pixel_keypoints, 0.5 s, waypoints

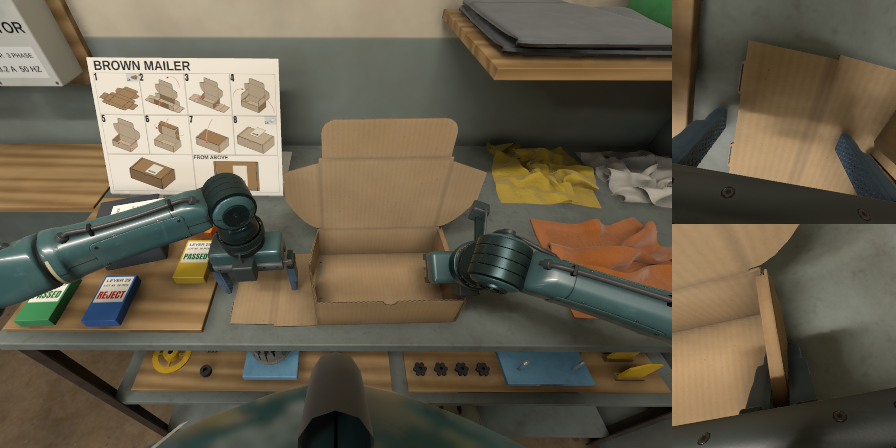R 197 84 603, -2 17 98, 100 -3 3, 9. L -137 110 592, 4 68 73, 100 -5 0, 110. Base. Head 0 46. Camera 515, 0 -70 -72

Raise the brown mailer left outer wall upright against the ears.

R630568513597571511610570511 L422517486471577487403584489 B500500500 E501500
